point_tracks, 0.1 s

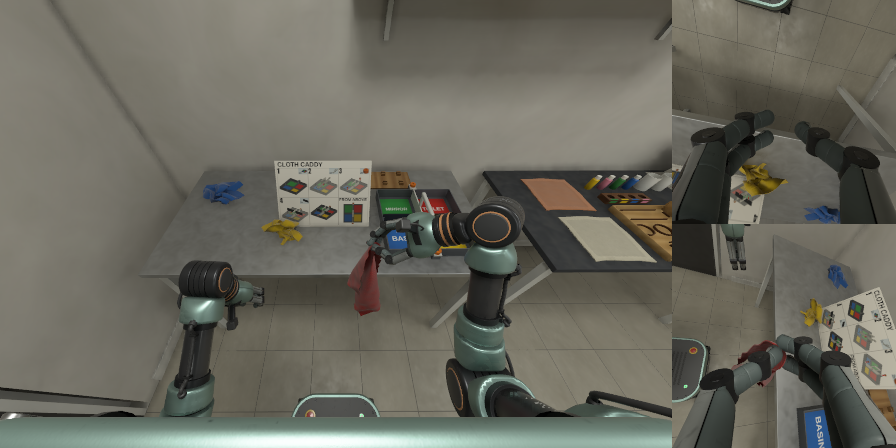R 92 44 518, -67 21 72, 0 -96 28, 0, tips 0 -9 144, 12 0 147, -12 4 146. L -247 220 636, 0 49 87, -98 15 -8, 20, tips 0 19 146, 12 -18 146, -12 -18 146. Base. Head 0 49. Camera 1610, 0 -66 -75
0: (424.4, 233.0, 0.432)
1: (375.2, 246.4, 0.515)
2: (374.8, 237.9, 0.521)
3: (0.000, -0.009, 0.144)
4: (0.012, 0.000, 0.147)
5: (-0.012, 0.004, 0.146)
10: (230.7, 291.2, 0.531)
11: (240.8, 301.9, 0.634)
12: (255.1, 299.4, 0.638)
13: (0.000, 0.019, 0.146)
14: (0.012, -0.018, 0.146)
15: (-0.012, -0.018, 0.146)
base: (0.000, 0.000, 0.000)
head: (0.000, 0.849)

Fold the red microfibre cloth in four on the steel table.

0: (425.4, 232.9, 0.431)
1: (376.0, 246.4, 0.515)
2: (375.5, 237.9, 0.520)
3: (0.000, 0.009, 0.135)
4: (0.012, -0.016, 0.138)
5: (-0.012, -0.011, 0.139)
10: (231.2, 291.1, 0.531)
11: (241.1, 301.9, 0.634)
12: (255.5, 299.3, 0.637)
13: (0.000, 0.019, 0.145)
base: (0.002, 0.008, 0.000)
